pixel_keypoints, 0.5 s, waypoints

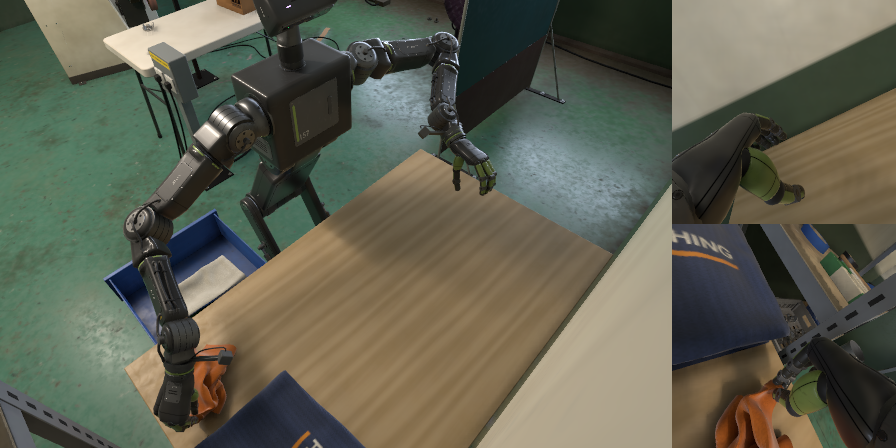R -328 443 945, 1 66 75, -18 74 -65, 0, tips 14 33 124, 21 48 125, 7 49 126, -13 47 122, -27 49 109. L 380 -101 1172, 12 94 32, -60 -19 78, 70, tips 15 -4 125, 21 -89 125, 4 -89 125, -12 -90 122, -27 -90 109. Base. Camera 1849, -5 -65 -76

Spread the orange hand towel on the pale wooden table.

R339729469355759466353768470t505534484i498481491m498489494r500500500l500500500 L632382500618443503647449497t500500500i500500500m500500500r500500500l500498500 B500500500
